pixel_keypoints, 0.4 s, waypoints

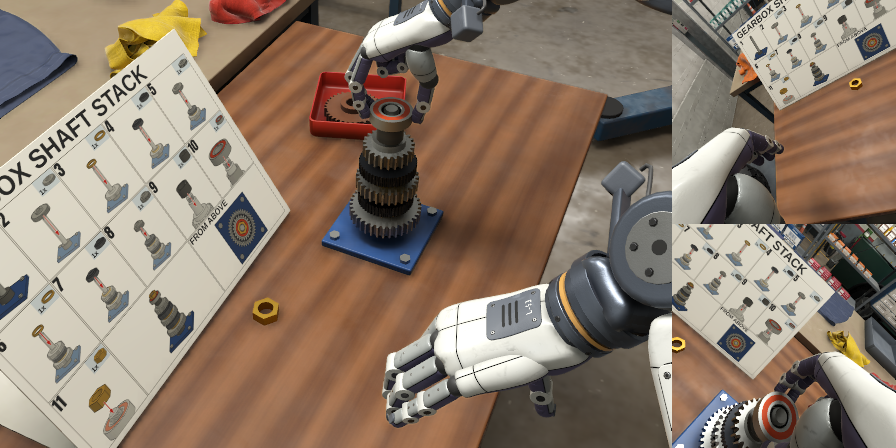R 66 -139 870, -1 73 69, -95 -22 22, 46, tips 14 15 124, 25 76 126, 6 75 125, -10 43 56, -22 42 51. L 111 139 591, 0 73 69, 99 11 -11, 96, tips 15 12 123, 21 -106 124, 4 -106 125, -13 -107 122, -28 -104 102. Base. Camera 1435, 0 -73 -69

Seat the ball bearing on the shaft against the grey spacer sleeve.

R560192503589339500519319506t500490500i500511500m500511500r500497505l500498504 L656608501 B500500500
